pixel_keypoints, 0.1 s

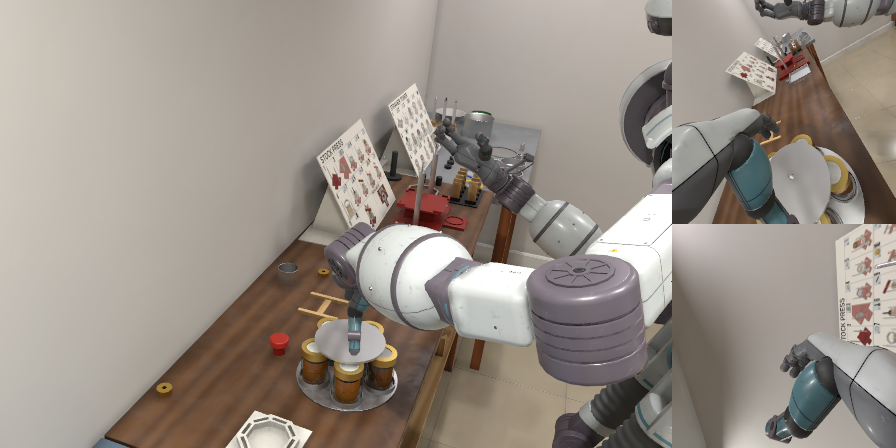R 320 -232 1620, -40 -43 -81, -76 -34 55, 80, tips 21 7 153, 33 108 155, 9 108 155. L 38 196 1271, -10 89 45, -5 45 -89, 119, tips 22 31 141, 30 -147 143, 6 -147 143. Base. Camera 862, 7 -90 -43

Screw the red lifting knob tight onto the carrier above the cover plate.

R635399500639370502608356499t499500500i500499500m500501500 L523565500517673498519614499t500500500i500500500m500500500 B500500500
